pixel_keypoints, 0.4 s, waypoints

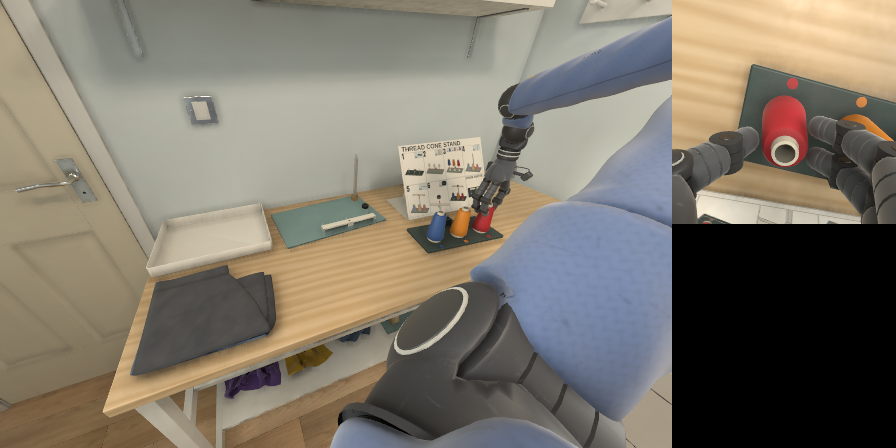R 545 -60 869, 1 84 54, -89 26 -39, 43, tips 0 -34 177, 15 31 178, -15 32 178. Base. Head -52 33. Camera 1324, 0 -83 -55

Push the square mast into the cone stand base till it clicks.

R656405487651450492637457486t500496500i500507500m500506500 E501500
